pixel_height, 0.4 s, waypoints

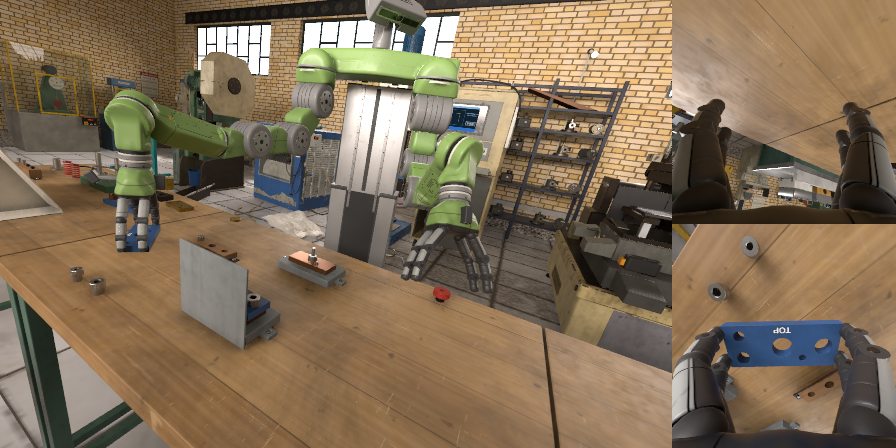R -405 284 642, 0 100 0, -34 0 94, 126, tips 18 -73 146, 18 69 148, -18 69 148, -18 -73 146. L 242 245 509, -4 88 -47, 98 13 15, 126, tips 18 75 147, 18 -75 147, -18 -74 147, -18 74 146. Base. Camera 375, 4 30 95, 99 -13 0

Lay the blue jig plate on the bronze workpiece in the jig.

R184222120501571499485t500524505i500454503m500455503r500549504 L447279130500500500500t500500500i500500500m500501500r500500500 B500500500
